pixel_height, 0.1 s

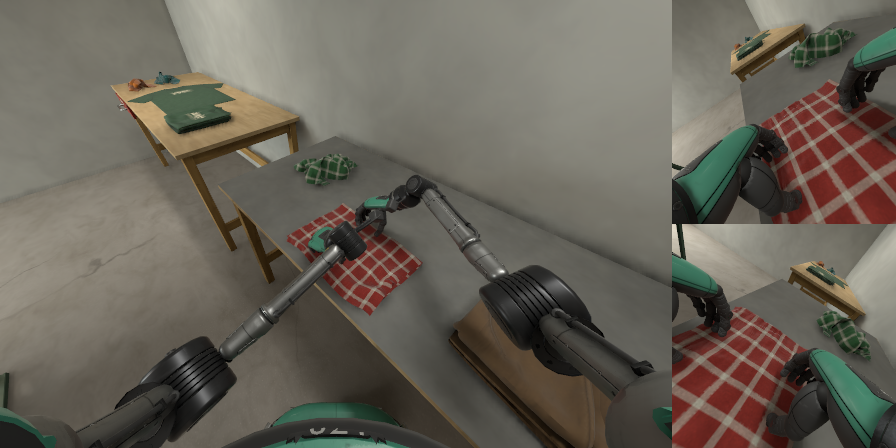R 105 526 507, -14 98 -11, -72 -3 69, 55, tips 15 12 124, 21 82 125, 4 82 125, -13 83 122, -27 85 109. L -8 528 407, 11 99 13, 63 3 -78, 56, tips 15 -11 124, 21 -82 125, 4 -83 125, -13 -83 121, -27 -85 109. Base. Head 0 42. Camera 577, 0 71 71, 100 0 0

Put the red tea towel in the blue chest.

R367229041501500500499t500500500i500500500m500500500r500500500 L332254040500500500499t500499500i500500500m500500500r500500500l500501501 B500500500 E499500
